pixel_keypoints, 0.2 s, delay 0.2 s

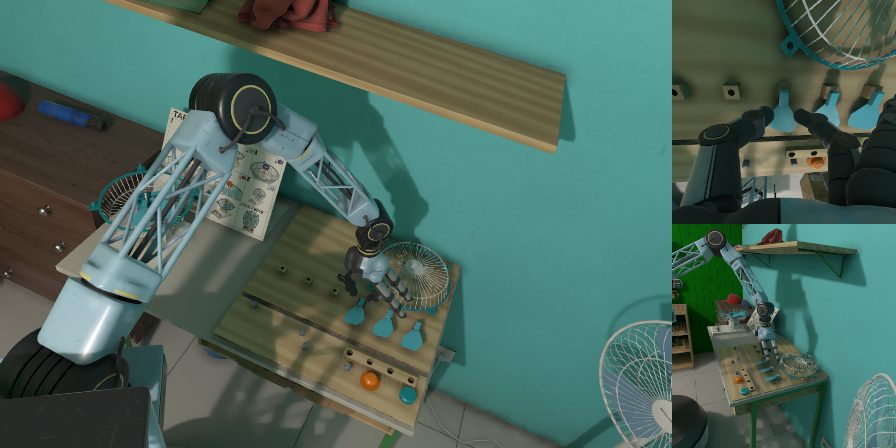R 73 194 1326, -5 73 68, 92 30 -25, 26, tips 0 -26 176, 30 125 157, 0 24 178, -30 124 157. Camera 1151, 14 -69 -71

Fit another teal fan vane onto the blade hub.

R530562503517599504535609503t500500500i500500500m500500500r500499500
